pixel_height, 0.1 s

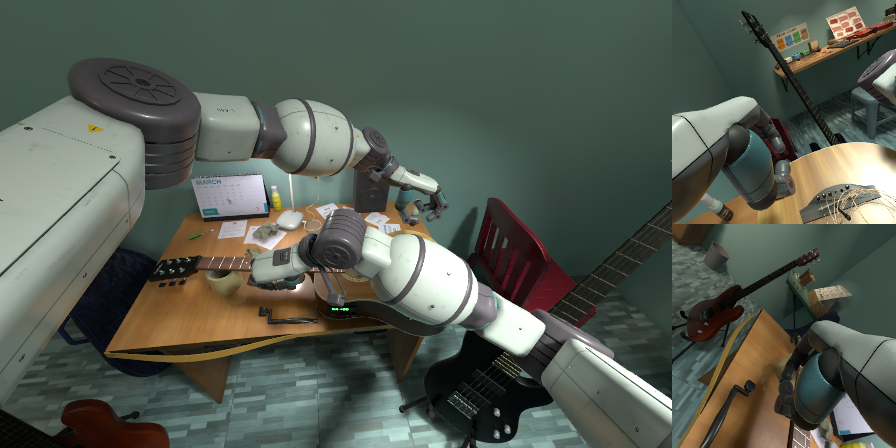R -145 493 355, -19 94 29, -98 -18 -4, 0, tips 24 46 133, 28 67 135, 9 55 85. L 239 430 520, 23 95 -21, -97 23 -4, 5, tips 24 -40 133, 27 -76 135, 8 -54 93. Base. Head -6 40. Camera 636, 0 64 76, 100 0 0

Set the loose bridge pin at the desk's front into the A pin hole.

R291287153489513509500t500502499i500498498m500500500 L421219211495495497499t500499499i500500500m500500500 B500500500 E500500
